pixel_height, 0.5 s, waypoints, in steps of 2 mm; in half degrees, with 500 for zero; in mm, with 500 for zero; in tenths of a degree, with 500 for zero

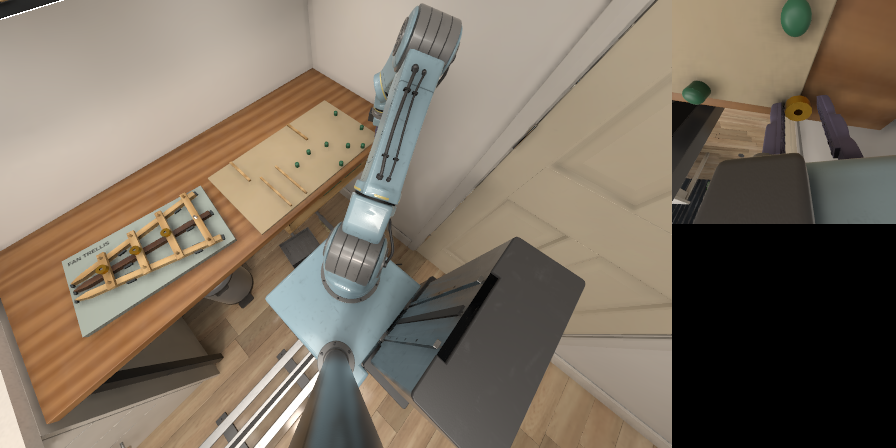R 164 642 710, 0 100 0, 33 0 94, 33. Base. Camera 1546, 0 90 44, 100 0 0

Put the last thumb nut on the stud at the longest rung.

R376133452500500500467 B500500500
